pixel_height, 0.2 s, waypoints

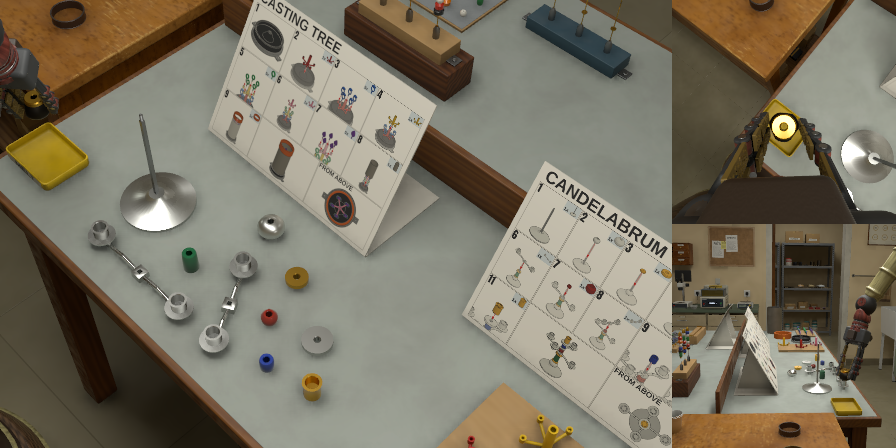R -513 1234 1240, 4 92 39, 100 0 -8, 46. Camera 1382, 1 78 62, 100 -1 0

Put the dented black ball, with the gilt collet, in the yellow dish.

R040124098500500500487
